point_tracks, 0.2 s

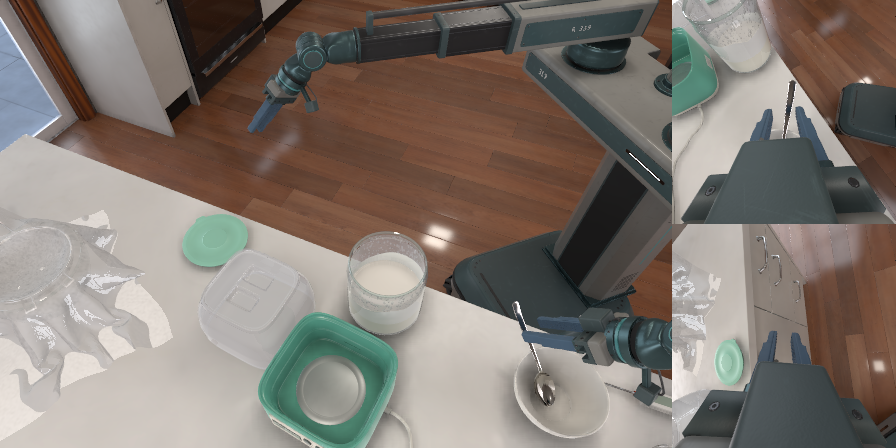R -196 -242 1150, -60 58 56, 54 -22 81, 20. L 339 177 776, -45 10 89, 78 -44 44, 33. Camera 1763, -4 -62 -78
0: (281.7, 90.3, 1.083)
1: (250.4, 126.2, 1.134)
2: (261.4, 125.4, 1.166)
10: (606.5, 337.0, 0.669)
11: (546.4, 320.1, 0.788)
12: (527.8, 337.4, 0.764)

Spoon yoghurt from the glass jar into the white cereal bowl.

0: (281.6, 90.5, 1.083)
1: (250.4, 126.4, 1.134)
2: (261.4, 125.6, 1.167)
10: (619.4, 320.8, 0.674)
11: (543.7, 311.0, 0.780)
12: (534.4, 333.2, 0.747)
